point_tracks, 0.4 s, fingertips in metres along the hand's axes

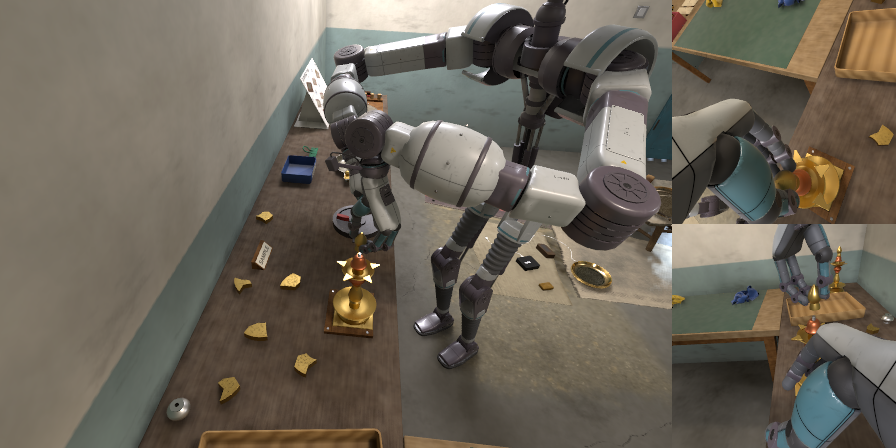R 133 -40 1067, 54 76 36, -31 58 -76, 29, tips 21 24 153, 22 92 155, 9 54 93. L 62 36 867, -32 58 75, -68 -69 24, 21, tips 21 -34 153, 33 -75 155, 9 -76 155. Base. Camera 839, 4 -79 -61
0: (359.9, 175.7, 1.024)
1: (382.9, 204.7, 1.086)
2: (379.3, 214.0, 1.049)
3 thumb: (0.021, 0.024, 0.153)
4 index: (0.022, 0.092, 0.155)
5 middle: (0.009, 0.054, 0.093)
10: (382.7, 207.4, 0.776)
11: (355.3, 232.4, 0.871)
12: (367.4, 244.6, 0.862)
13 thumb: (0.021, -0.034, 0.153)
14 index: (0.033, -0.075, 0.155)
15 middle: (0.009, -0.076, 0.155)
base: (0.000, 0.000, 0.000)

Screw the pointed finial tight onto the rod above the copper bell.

0: (360.1, 176.0, 1.024)
1: (383.0, 205.0, 1.086)
2: (379.4, 214.2, 1.049)
3 thumb: (0.022, 0.023, 0.153)
10: (382.2, 207.8, 0.782)
11: (357.3, 234.5, 0.876)
12: (365.0, 242.2, 0.869)
13 thumb: (0.022, -0.047, 0.150)
14 index: (0.032, -0.068, 0.152)
15 middle: (0.008, -0.068, 0.151)
